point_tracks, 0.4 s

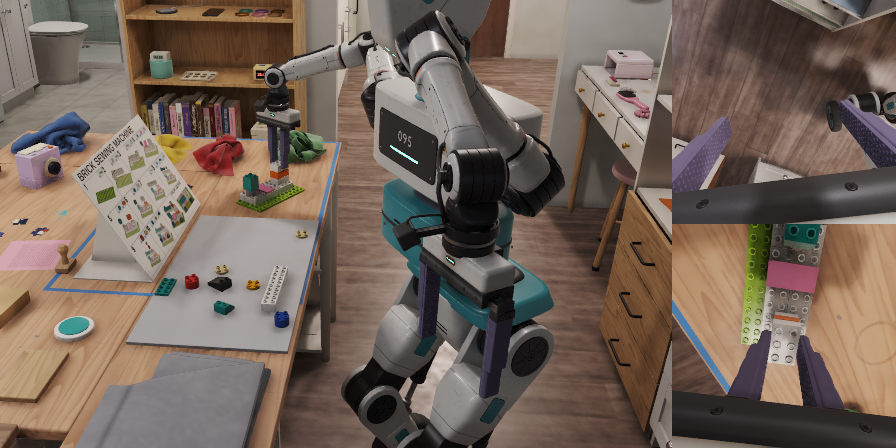R -167 -181 2059, -1 89 45, -79 -29 55, 30. L 159 174 927, -1 89 45, -45 -41 79, 128. Base. Camera 861, 1 -89 -45
0: (277.3, 122.5, 2.005)
1: (284.7, 163.6, 2.046)
2: (272.0, 159.4, 2.073)
10: (463.6, 277.0, 0.873)
11: (424.6, 325.4, 0.986)
12: (490.6, 387.9, 0.868)
base: (0.000, 0.000, 0.000)

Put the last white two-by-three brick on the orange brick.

0: (277.0, 127.1, 2.012)
1: (281.0, 166.8, 2.060)
2: (275.9, 165.2, 2.071)
10: (463.2, 276.6, 0.873)
11: (424.3, 325.1, 0.986)
12: (490.2, 387.4, 0.868)
